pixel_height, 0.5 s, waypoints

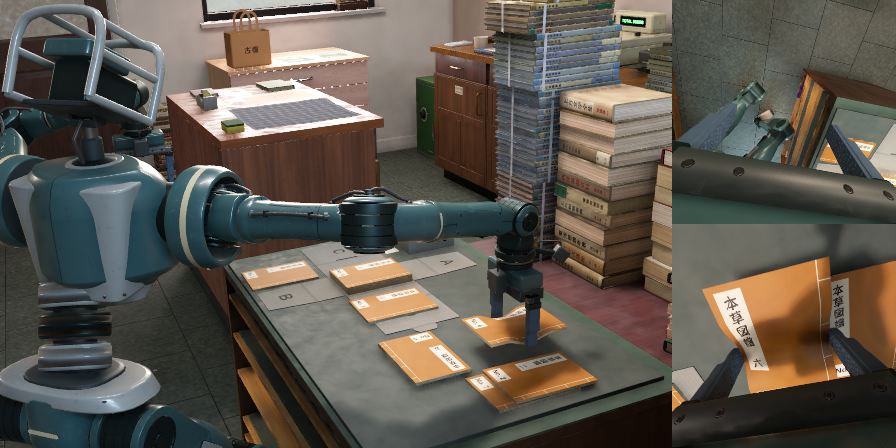R 286 668 1257, 0 100 -1, 34 -1 -94, 103. L -470 501 1716, 0 100 0, 94 0 35, 110. Base. Camera 726, -2 34 94, 100 5 0

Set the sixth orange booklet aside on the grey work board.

R496325038501498501499 L144184225 B500500500
